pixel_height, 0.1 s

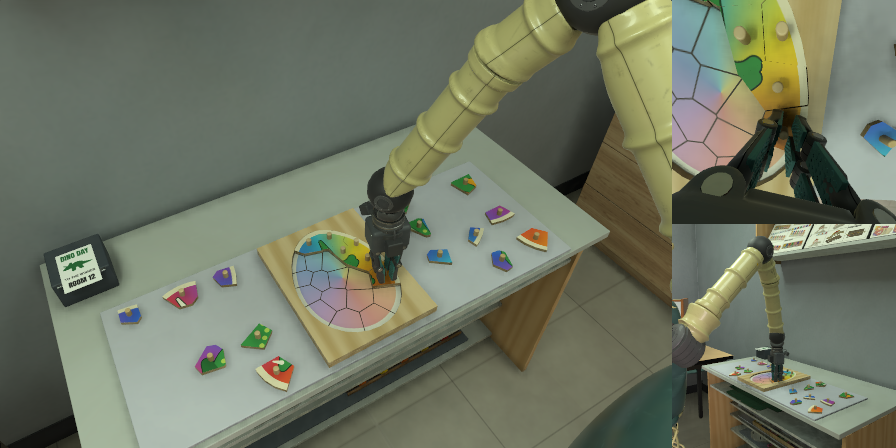R 88 895 727, 0 100 0, 96 0 27, 15. Camera 944, -1 72 69, 100 2 0

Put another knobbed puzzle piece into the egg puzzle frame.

R385262068500500500500
